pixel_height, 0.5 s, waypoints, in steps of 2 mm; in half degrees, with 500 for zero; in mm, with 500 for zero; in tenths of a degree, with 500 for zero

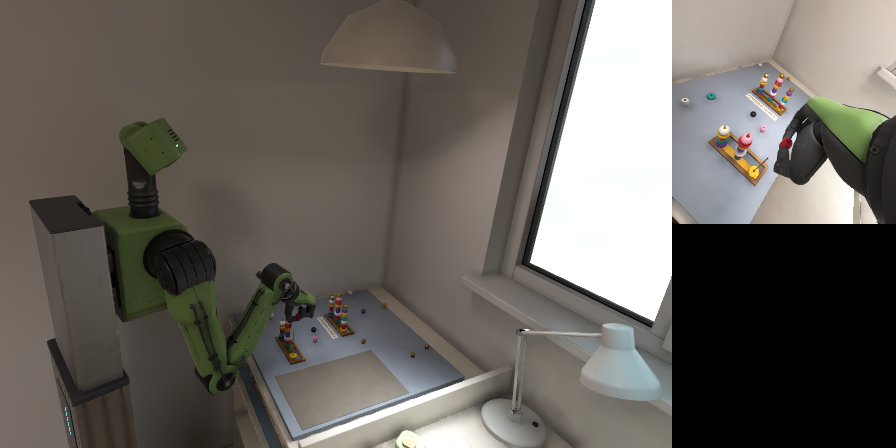R -69 704 1075, -5 100 8, 75 -1 67, 4, tips 17 33 107, 19 58 108, 6 44 67, -10 42 59. Base. Camera 1624, 2 33 94, 100 -7 0

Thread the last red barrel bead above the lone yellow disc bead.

R295325452504508502496t500502498i501495498m500500500r500500500 B500500499
